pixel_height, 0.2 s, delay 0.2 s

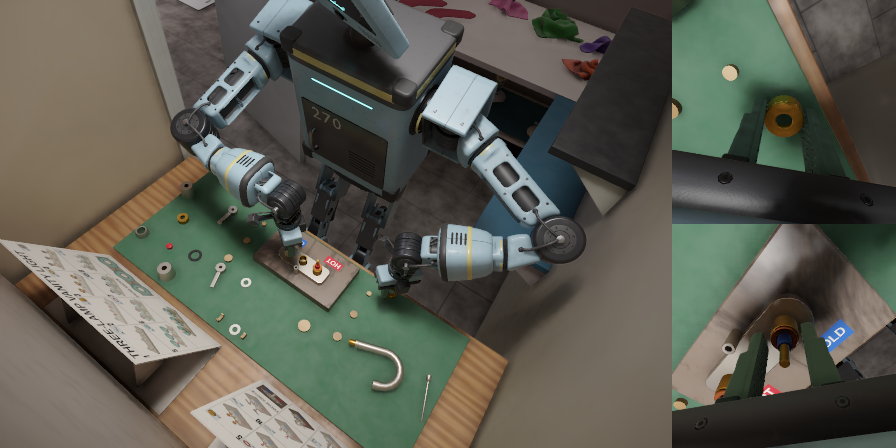R -62 962 604, 0 100 0, -32 0 95, 32. L 224 1010 501, 0 100 0, 98 0 22, 32. Base. Camera 1058, 6 81 58, 100 -7 0

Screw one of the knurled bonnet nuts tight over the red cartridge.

R267244108500516500520 L385282089500500500492 B500500500
